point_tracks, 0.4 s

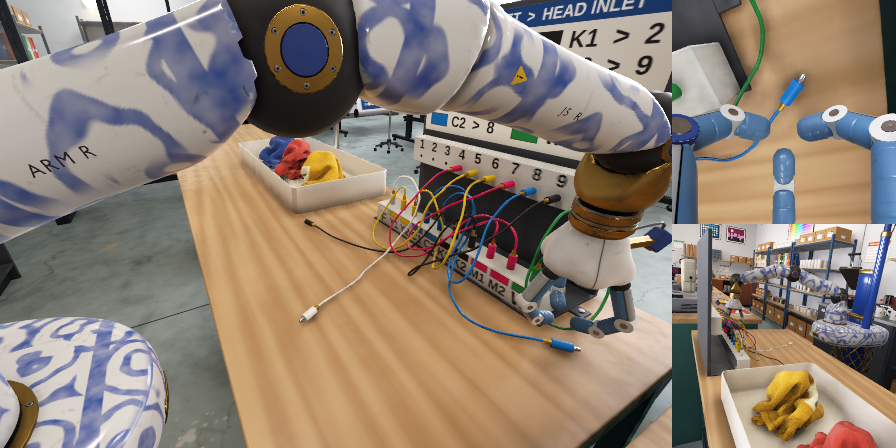R 299 127 439, 7 84 53, -36 52 -77, 24, tips 0 -20 133, 17 10 132, -17 10 132. Base. Camera 1190, -3 -90 -44
0: (588.7, 245.6, 0.375)
1: (555.1, 306.0, 0.456)
2: (560.6, 330.3, 0.422)
3: (0.000, -0.020, 0.133)
4: (0.017, 0.010, 0.132)
5: (-0.017, 0.010, 0.132)
base: (0.000, 0.000, 0.000)

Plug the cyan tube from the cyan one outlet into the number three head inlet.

0: (584.7, 257.5, 0.384)
1: (553.6, 314.6, 0.465)
2: (555.8, 338.4, 0.432)
3: (0.000, -0.019, 0.133)
4: (0.017, 0.009, 0.132)
